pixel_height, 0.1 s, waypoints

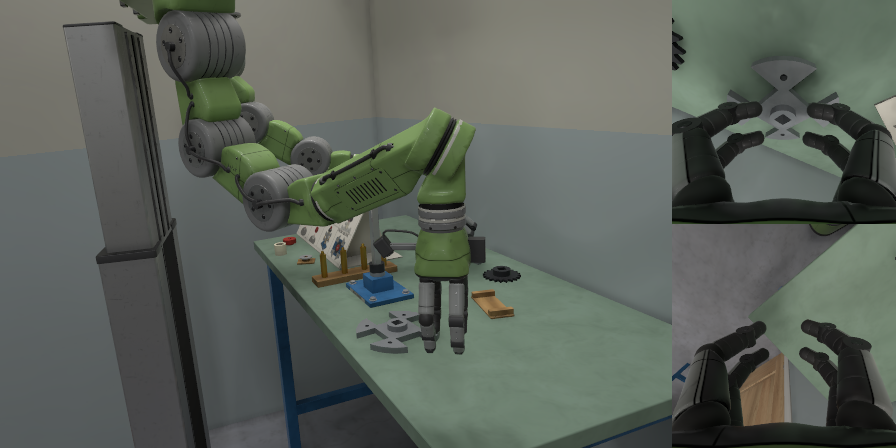R 121 336 672, 0 100 0, 28 0 96, 38, tips 18 -27 146, 18 27 147, -18 27 147, -18 -27 147. L 268 437 1385, 14 94 30, -90 0 44, 43, tips 18 30 131, 18 -30 130, -18 -30 130, -18 29 130. Base. Camera 485, -2 25 97, 100 8 0

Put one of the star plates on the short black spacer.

R445333150500499500501t500500500i500500500m500500500r500500500 L450256015501499500501t500501500i500500500m500500500r500500500 B501500499
